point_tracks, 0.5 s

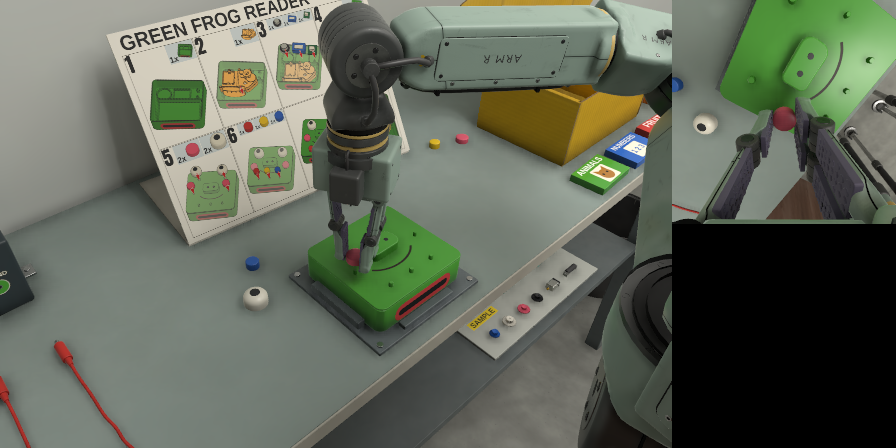R 23 28 692, 1 77 64, 95 20 -25, 21. Camera 555, -1 -77 -64
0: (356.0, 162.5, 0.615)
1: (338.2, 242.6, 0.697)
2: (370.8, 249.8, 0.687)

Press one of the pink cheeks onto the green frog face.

0: (356.1, 169.1, 0.619)
1: (342.7, 249.4, 0.700)
2: (366.6, 254.6, 0.692)
